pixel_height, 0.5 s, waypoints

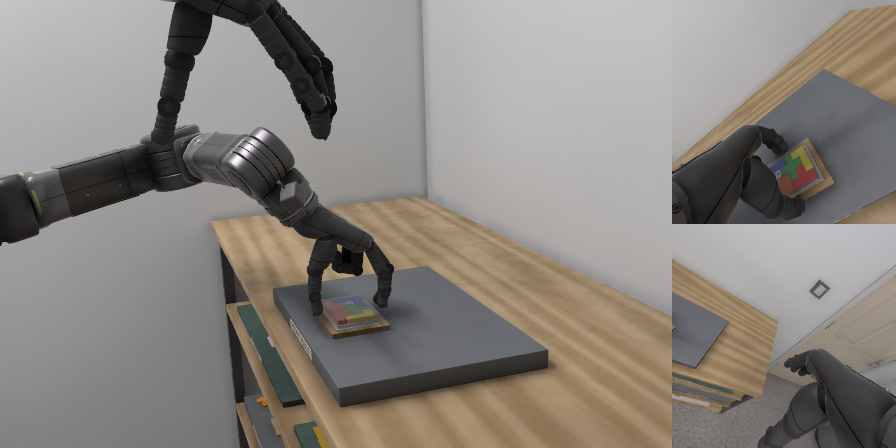R -75 61 572, 0 100 0, 100 0 4, 96, tips 15 -12 123, 21 106 124, 4 106 125, -13 107 122, -28 104 102. L -3 346 960, 0 100 0, -96 0 -28, 73, tips 15 -3 125, 24 -91 126, 7 -91 126, -10 -41 61, -22 -40 55. Camera 401, -1 24 97, 100 6 0

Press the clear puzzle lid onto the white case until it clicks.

R240124339500500500500 L337249120500500500503t500502500i500499500m500498500r500501504l500500503
